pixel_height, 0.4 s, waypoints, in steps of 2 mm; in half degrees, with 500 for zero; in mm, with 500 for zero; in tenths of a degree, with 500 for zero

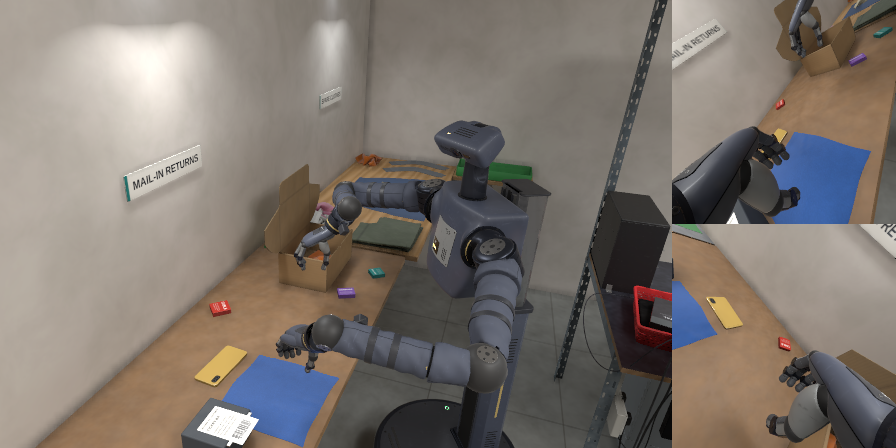R -51 748 1341, -2 100 0, -100 -2 0, 48, tips 15 15 125, 21 77 126, 4 79 125, -13 77 122, -28 87 110. L -61 790 947, -10 98 15, 55 18 -82, 40, tips 15 -19 125, 21 -74 125, 4 -75 125, -12 -75 122, -28 -77 109. Base. Camera 1742, 1 41 91, 100 -3 0

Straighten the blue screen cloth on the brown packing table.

R309280492499499500482t501510499i500494500m500495499r500498500l501499500 L289360480494491496500t500500500i500499500m500500500r500500500l500500500 B500500500
